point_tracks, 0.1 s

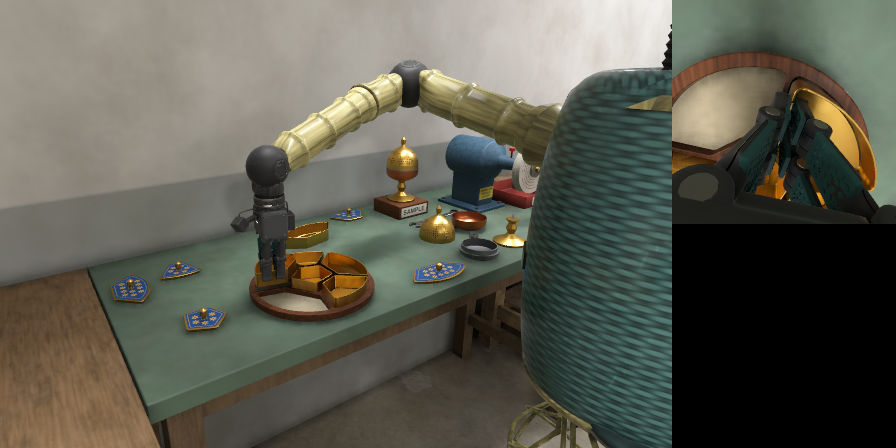R -137 102 1004, 0 94 34, -37 -32 87, 3. Base. Camera 499, -1 -94 -34
0: (269.3, 218.0, 0.962)
1: (273.2, 272.3, 0.994)
2: (270.5, 268.0, 1.014)
base: (0.000, 0.000, 0.000)

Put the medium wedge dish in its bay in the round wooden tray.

0: (269.8, 221.6, 0.965)
1: (273.4, 275.5, 0.998)
2: (271.1, 271.6, 1.015)
